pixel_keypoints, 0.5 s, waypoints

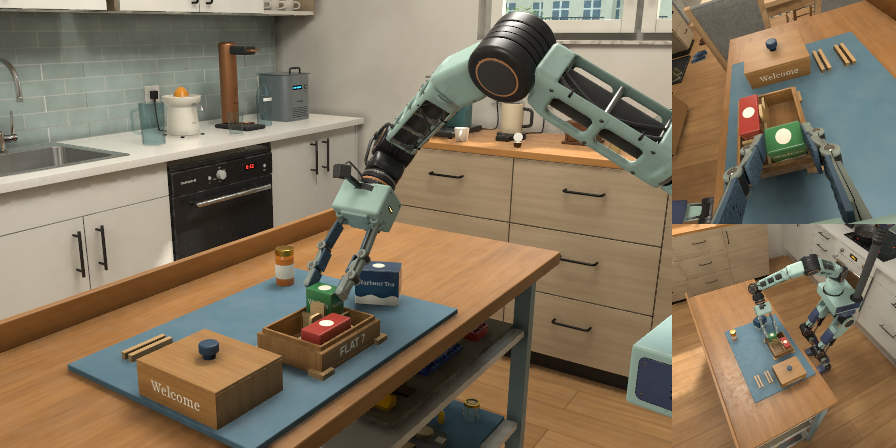R -11 94 1135, -42 83 -37, -81 -16 56, 51. Base. Camera 497, -1 -96 -27

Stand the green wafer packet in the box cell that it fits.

R522506503514605500472588507 B500500500
